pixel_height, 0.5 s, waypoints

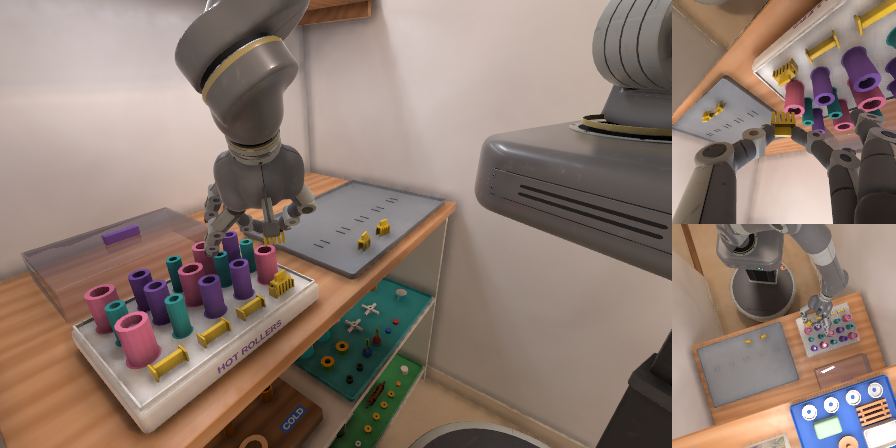R -111 223 479, -9 82 57, -98 4 -21, 19, tips 0 -24 175, 30 95 176, 0 18 178, -30 95 176. Base. Camera 392, -1 43 90, 100 2 0

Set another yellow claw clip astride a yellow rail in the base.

R220246183508438501485t500507498i500500500m500489496r500500500 B500500500
